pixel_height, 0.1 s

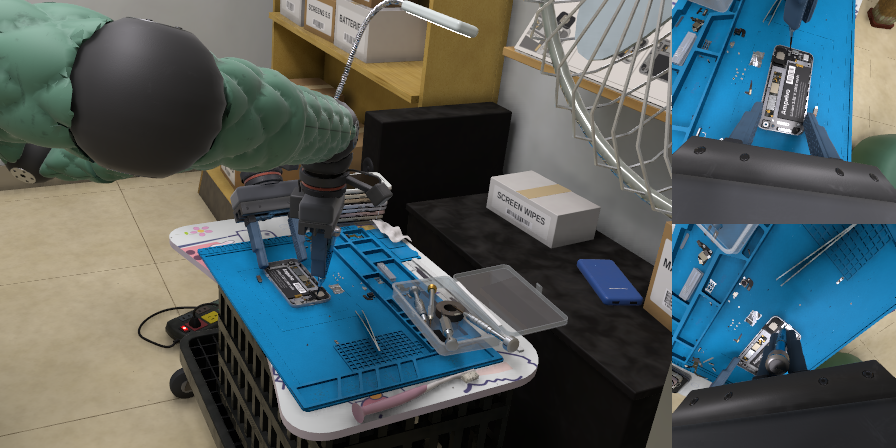R 10 550 1011, 1 100 0, -17 0 -98, 10. L -50 594 1111, 30 74 -60, -89 0 -45, 57. Base. Camera 618, 3 43 90, 100 -6 0

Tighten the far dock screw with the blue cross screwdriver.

R318265067500538501491 L281258022501500500501 B500500500
